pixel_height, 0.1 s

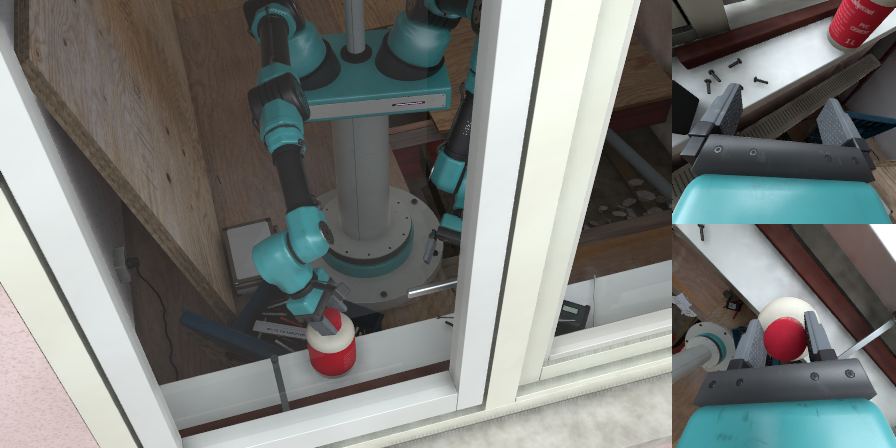R -87 1390 948, 49 85 -18, -35 0 -94, 47. L 169 1456 1125, -38 43 -82, -90 1 43, 94. Camera 1549, -4 76 65, 100 6 0

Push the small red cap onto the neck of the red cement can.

R331319156500504499490 L449263094
